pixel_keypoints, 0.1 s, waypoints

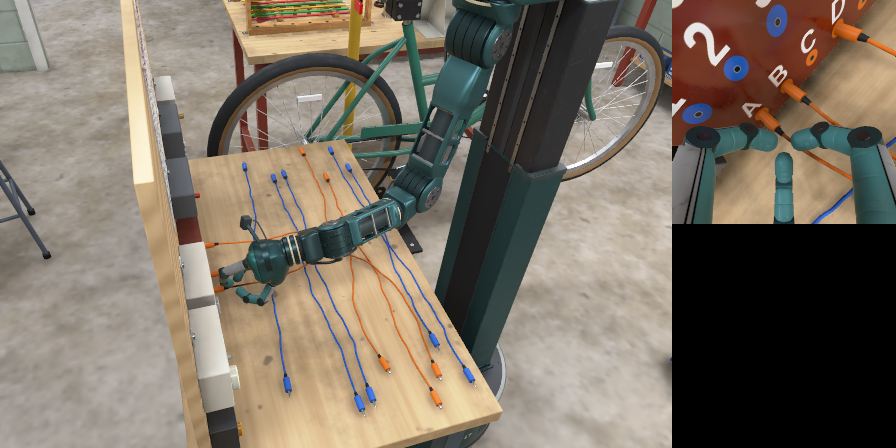R -216 130 1161, -72 48 49, 63 18 75, 17, tips 0 -16 136, 15 8 136, -14 8 137. Base. Camera 938, 5 -75 -66

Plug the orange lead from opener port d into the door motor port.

R449547504402587496412590494t500500500i500499500m500500500 B500500500
